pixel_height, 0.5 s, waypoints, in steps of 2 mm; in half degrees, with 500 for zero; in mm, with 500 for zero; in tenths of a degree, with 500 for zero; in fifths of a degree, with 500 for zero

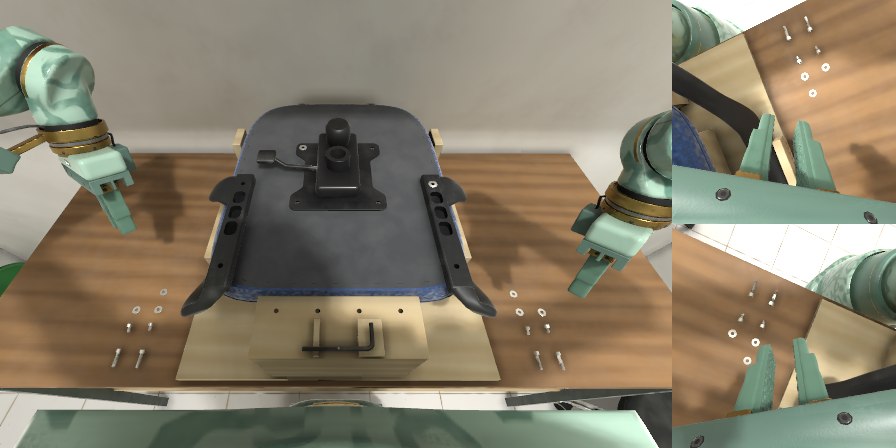R 366 386 168, 0 94 -34, -81 -21 -56, 18. L -340 358 260, 0 94 -35, -80 21 56, 19. Base. Head 0 54. Camera 1387, 0 81 58, 100 0 0

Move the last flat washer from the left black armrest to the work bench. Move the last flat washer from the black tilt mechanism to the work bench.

R545220531515460512500 L184166534516538488500 B500500500
